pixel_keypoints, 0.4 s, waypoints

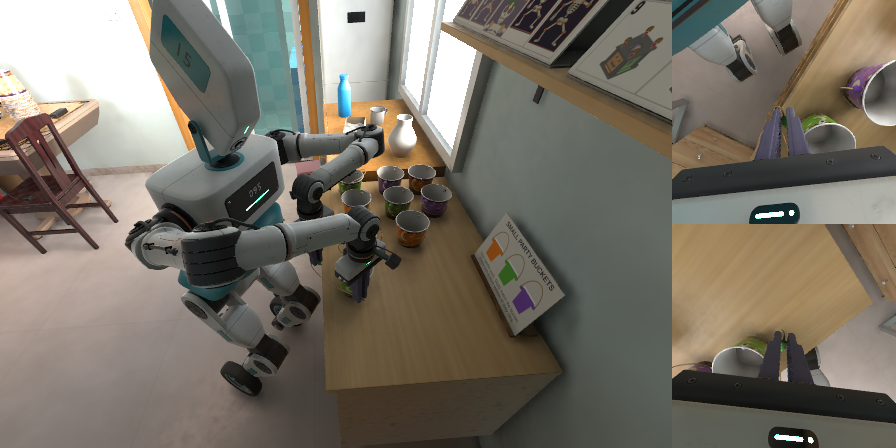R 64 191 805, 3 75 67, -73 47 -49, 10. L -60 106 907, 3 75 67, 73 -47 49, 10. Base. Camera 799, -4 -74 -67

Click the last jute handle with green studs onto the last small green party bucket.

R523560503525600499521607506 L477507502482548499478554504 B500500500
